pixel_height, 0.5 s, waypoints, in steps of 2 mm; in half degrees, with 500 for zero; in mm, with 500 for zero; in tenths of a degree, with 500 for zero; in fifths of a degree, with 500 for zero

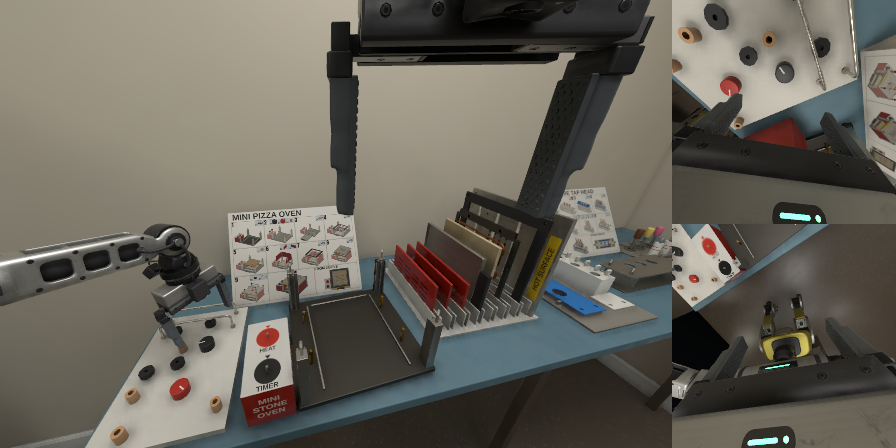R 67 39 139, 0 100 0, 100 0 -4, 110. L -302 409 386, 13 99 0, 45 -5 89, 110. Base. Head 2 23. Camera 1373, 0 40 92, 100 0 0

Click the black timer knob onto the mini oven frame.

R440192667 L196315485501505515500
